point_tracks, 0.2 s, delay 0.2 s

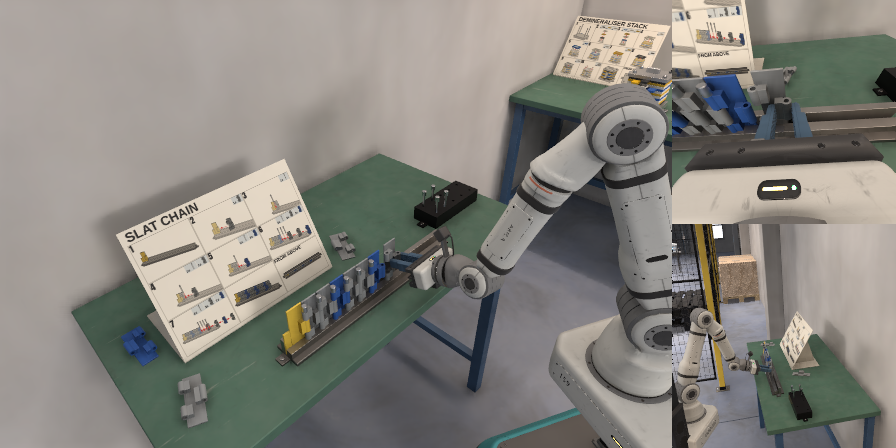R 150 86 1086, -62 -10 78, 72 -44 53, 22. Base. Camera 782, -6 -81 -58
0: (438.8, 268.1, 0.992)
1: (392.5, 263.6, 1.075)
2: (404.0, 255.0, 1.097)
base: (0.000, 0.000, 0.000)

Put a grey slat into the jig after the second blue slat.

0: (435.6, 271.6, 0.988)
1: (392.4, 264.5, 1.075)
2: (398.0, 260.4, 1.086)
base: (0.000, 0.000, 0.001)
